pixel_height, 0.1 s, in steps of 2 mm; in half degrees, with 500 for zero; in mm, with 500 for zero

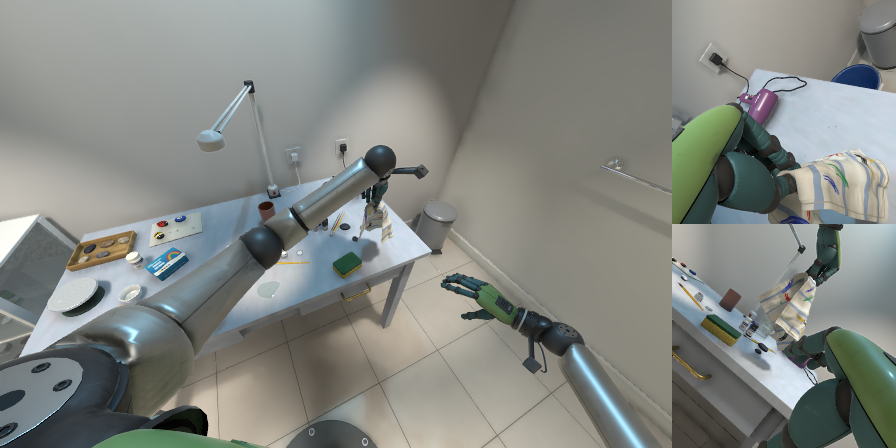R 351 613 326, -48 74 47, -53 -67 52, 96, tips 15 -12 123, 21 106 124, 4 106 125, -13 107 122, -28 104 102. L 131 440 575, -1 100 2, -16 1 -99, 0, tips 14 -38 124, 22 -48 125, 5 -47 126, -12 -47 122, -28 -49 109. Camera 1457, 0 68 73, 100 0 0

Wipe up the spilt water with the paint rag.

R454299422500500500500t500500500i500500500r500500500 L365206510499498500500t508457474i495524487m500513492r500500500l500500500
